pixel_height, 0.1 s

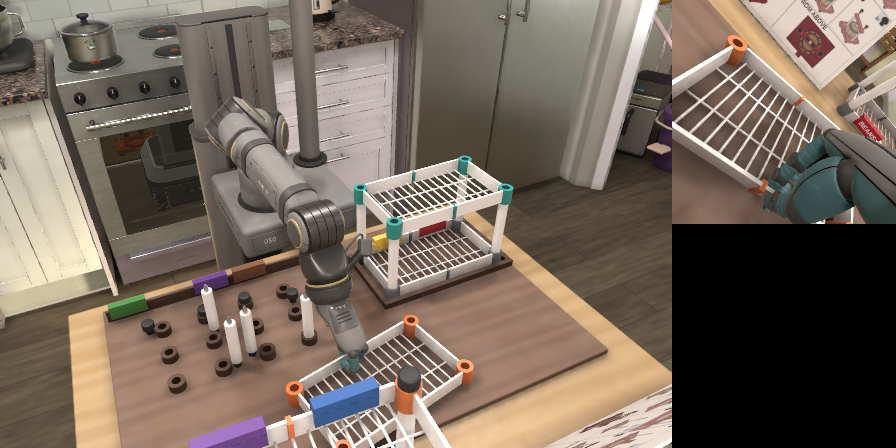R -3 629 548, -9 97 21, 40 23 -89, 0, tips 12 31 104, 19 41 105, 7 44 104. Base. Camera 663, -2 57 82, 100 3 0

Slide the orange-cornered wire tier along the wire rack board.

R346357035500500500500t500499500i500502500m500502500 B500500500
